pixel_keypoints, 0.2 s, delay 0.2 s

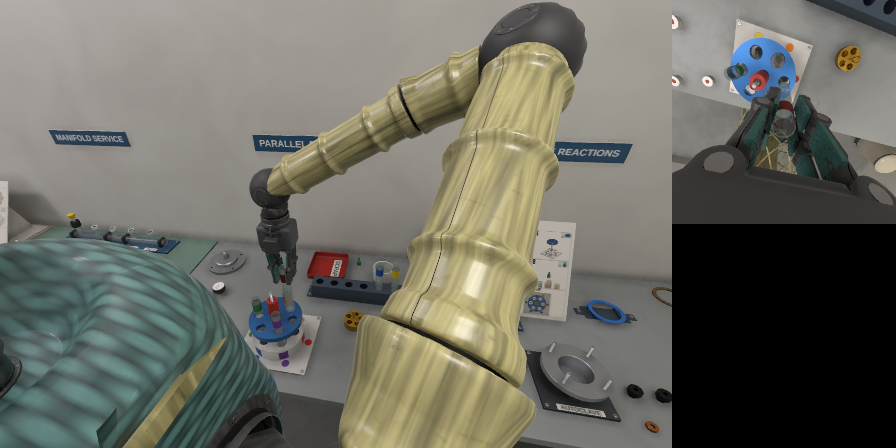R -129 121 781, 4 85 53, 98 7 -19, 20. Base. Camera 789, -4 -84 -54

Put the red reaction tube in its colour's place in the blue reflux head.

R443526524444582521455584523 B500500500
